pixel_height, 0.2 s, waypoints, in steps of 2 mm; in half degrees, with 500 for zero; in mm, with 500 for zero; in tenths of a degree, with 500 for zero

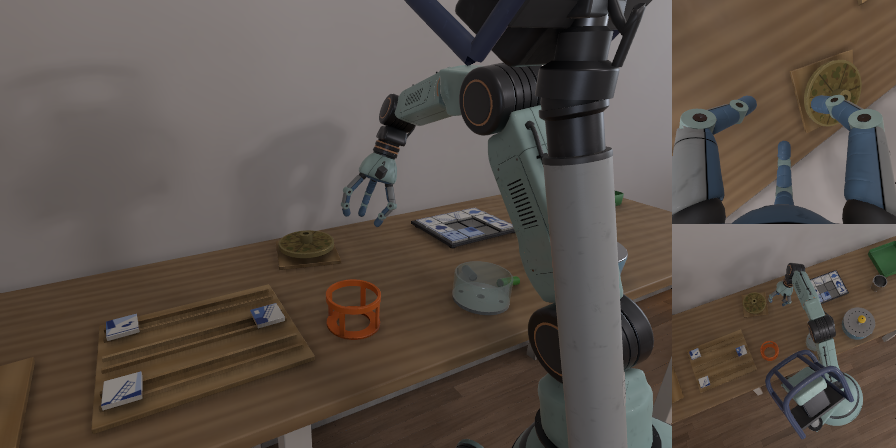R 59 372 947, -34 93 -17, -79 -18 58, 71, tips 0 -43 147, 37 22 147, -38 22 147. Base. Camera 1260, -1 39 92, 100 2 0

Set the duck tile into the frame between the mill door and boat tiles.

R340219445498499504501t500500500i501500500m500500500 B500500500
